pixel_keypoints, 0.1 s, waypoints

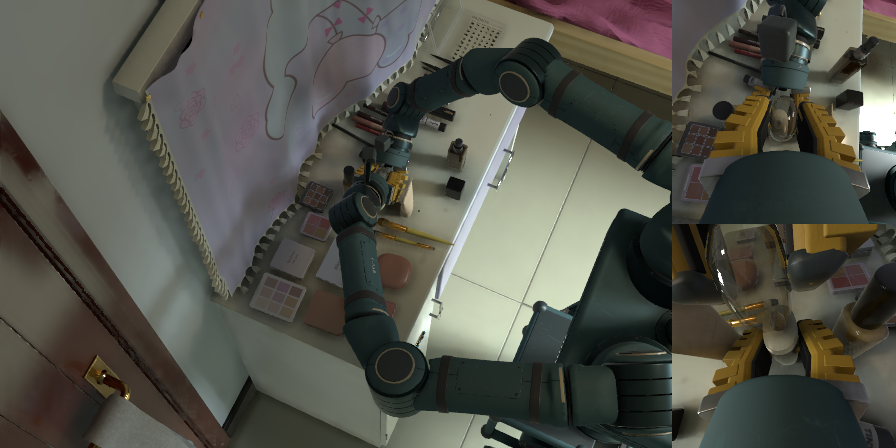R 90 -60 1942, -29 95 10, -94 -30 18, 26. L 87 -91 1867, 30 -40 87, 94 30 -18, 25. Camera 2525, -4 -41 -91

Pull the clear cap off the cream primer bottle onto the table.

R560371500548458502537453500 L526464497548432498536427496
